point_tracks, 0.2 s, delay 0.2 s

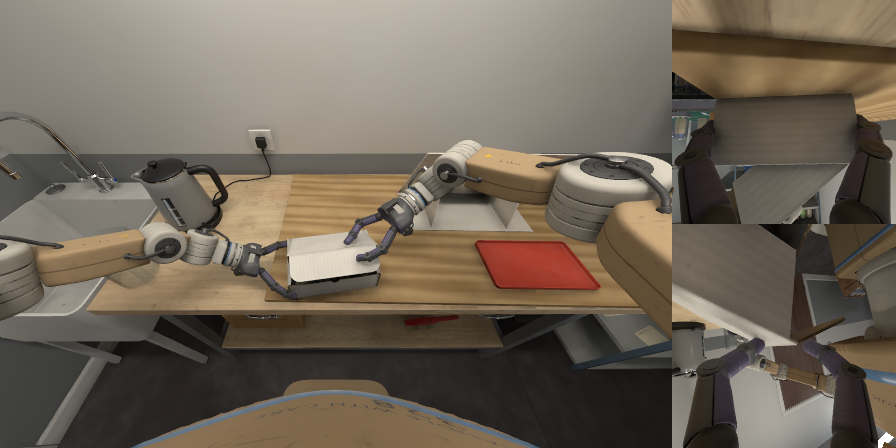R 45 54 512, -77 63 3, 38 50 -77, 45, tips 0 -31 146, 0 31 147. L -119 123 625, 82 30 50, -13 -74 66, 126, tips 0 82 141, 0 -81 141. Base. Head 0 48. Camera 594, 0 -67 -75
0: (395.7, 213.2, 0.509)
1: (348.6, 238.6, 0.538)
2: (361.5, 255.3, 0.487)
3: (0.000, -0.031, 0.146)
4: (0.000, 0.031, 0.147)
10: (249.2, 257.5, 0.566)
11: (292.2, 246.1, 0.674)
12: (292.6, 291.7, 0.577)
13: (0.000, 0.082, 0.141)
14: (0.000, -0.081, 0.141)
base: (0.000, 0.000, 0.000)
head: (0.002, 0.839)

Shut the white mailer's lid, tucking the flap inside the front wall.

0: (375.7, 217.9, 0.494)
1: (328.5, 241.0, 0.532)
2: (339.6, 261.6, 0.488)
3: (0.000, -0.032, 0.146)
10: (248.8, 257.6, 0.566)
11: (291.8, 246.1, 0.674)
12: (292.4, 291.6, 0.577)
13: (0.000, 0.054, 0.149)
14: (0.000, -0.038, 0.150)
head: (0.003, 0.837)
